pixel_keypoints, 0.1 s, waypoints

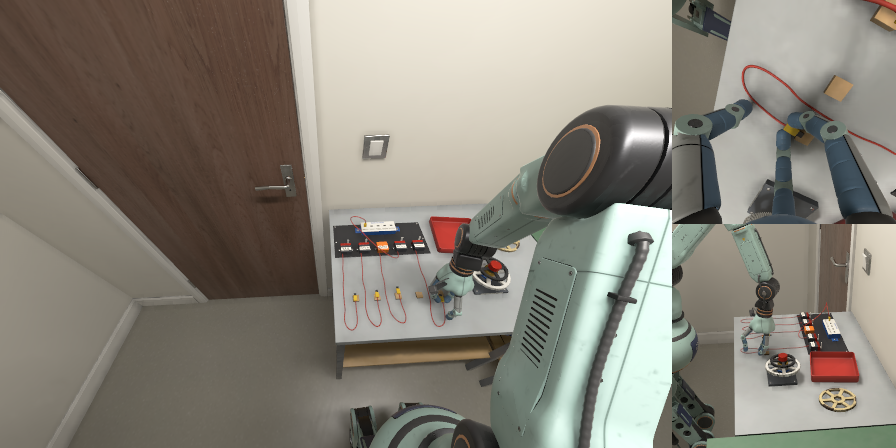R 333 237 692, 0 79 62, 3 -62 79, 35, tips 0 -48 147, 13 6 147, -12 6 148. Base. Camera 688, 0 -68 -74

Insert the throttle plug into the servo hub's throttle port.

R619576500608621509604604491t500500500i491499497m507499497 B500500500
